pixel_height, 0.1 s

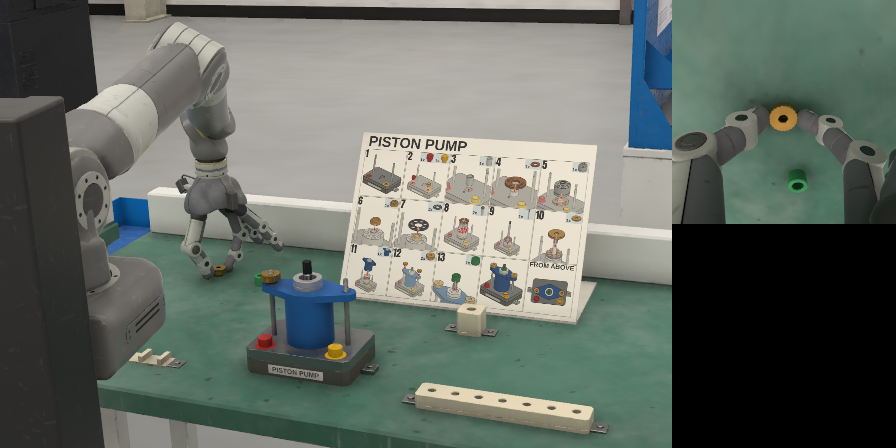R -251 721 1982, 0 100 1, 73 0 68, 25, tips 0 -26 176, 30 123 158, 0 22 178, -30 122 159. Base. Camera 745, -1 31 95, 100 4 0

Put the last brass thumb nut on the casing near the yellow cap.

R218262024500500500484t500511497i500492506m500485495r500492506
